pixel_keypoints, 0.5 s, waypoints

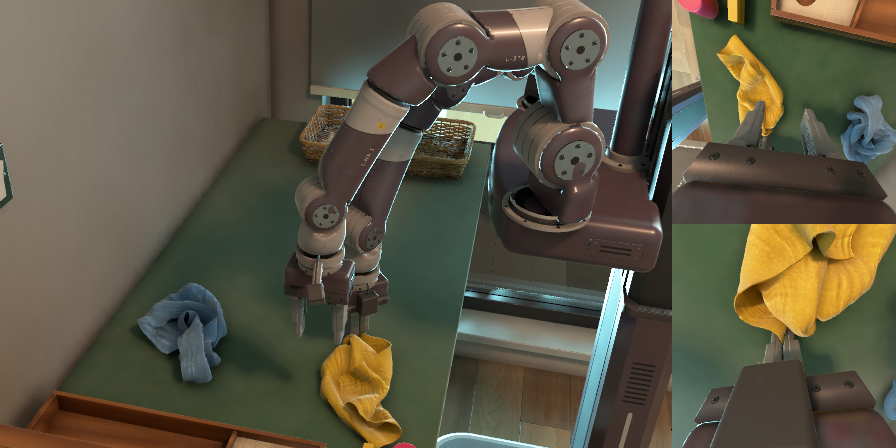R 34 197 1477, -3 85 53, -89 22 -39, 6. L -26 161 1279, -2 85 53, -97 -14 19, 51. Base. Camera 1744, 2 -85 -53

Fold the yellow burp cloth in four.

R520529491522612490512617491 L484559500461650500506662500 B500500500
